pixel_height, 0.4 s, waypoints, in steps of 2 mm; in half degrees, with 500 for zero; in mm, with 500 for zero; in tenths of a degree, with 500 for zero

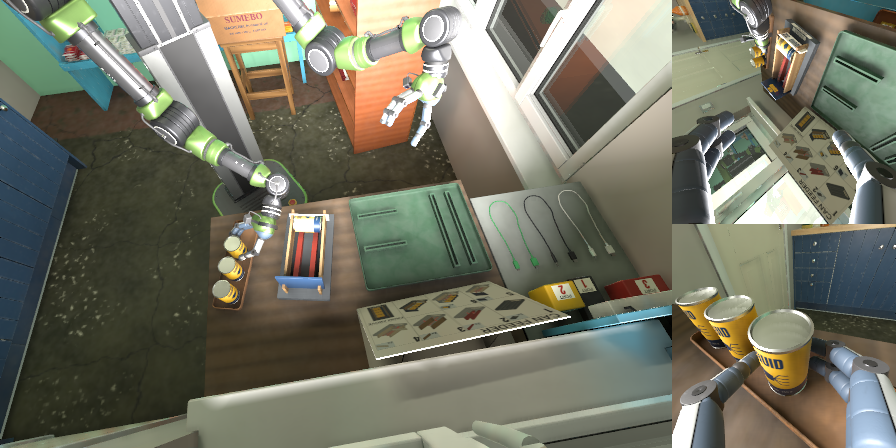R -347 884 359, -76 42 -49, -54 0 84, 50, tips 0 -33 146, 12 34 147, -12 34 147. L 150 595 563, -53 56 -64, 68 73 9, 109, tips 0 64 146, 12 -62 147, -12 -62 147. Base. Camera 1734, -3 90 44, 100 4 0

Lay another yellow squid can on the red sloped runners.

R236246429500500500482t500523492i500482495m500482495 L402129570500500500501t500500500i500500500m500500500 B500500500
